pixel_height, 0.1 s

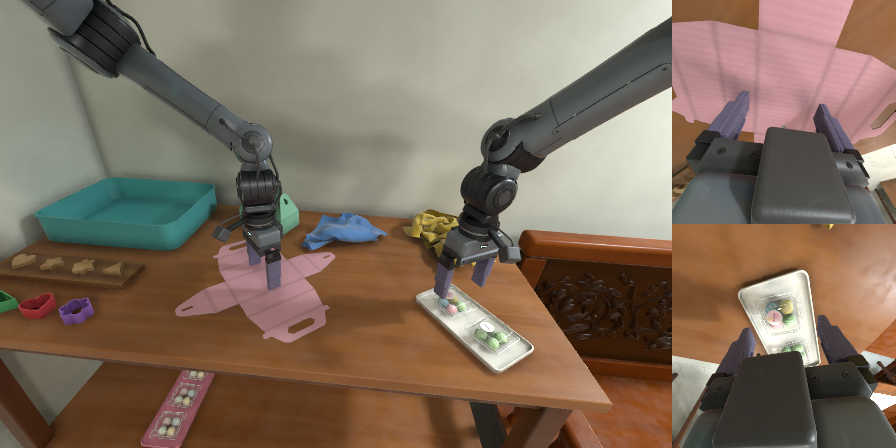R 269 407 499, 0 100 0, 92 0 40, 90. L -149 447 578, 0 100 -1, 58 0 -82, 94. Base. Camera 474, 2 48 88, 100 -4 0

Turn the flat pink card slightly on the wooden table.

R459284065500500500500 L264274014500500500500
